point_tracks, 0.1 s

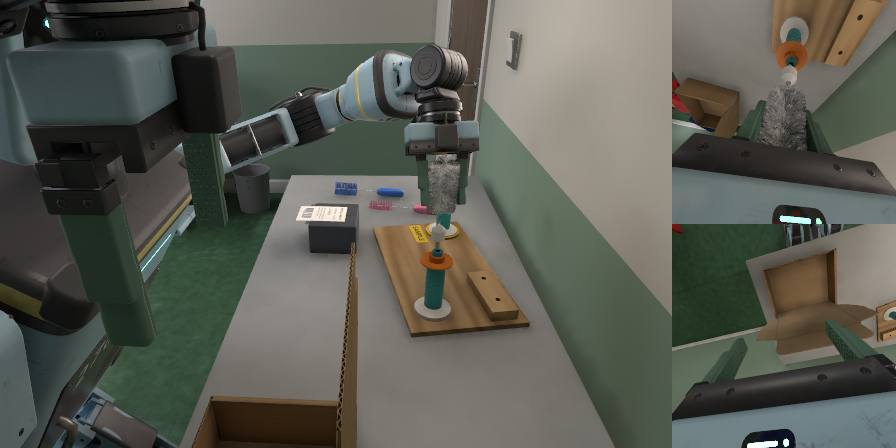R -93 18 277, 3 88 47, 9 -47 88, 110. L 175 -42 771, 4 100 4, 100 -4 2, 48. Base. Camera 576, -2 -88 -47
0: (129.4, 34.6, 0.220)
1: (123.2, 326.5, 0.219)
2: (211.6, 204.9, 0.334)
10: (439.5, 123.5, 0.767)
11: (462.6, 196.3, 0.772)
12: (421.3, 198.0, 0.771)
base: (0.000, 0.000, 0.000)

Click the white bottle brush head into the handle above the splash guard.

0: (129.8, 34.6, 0.220)
1: (123.6, 326.3, 0.220)
2: (211.8, 204.9, 0.334)
10: (440.7, 125.3, 0.768)
11: (460.8, 198.1, 0.773)
12: (425.6, 199.6, 0.772)
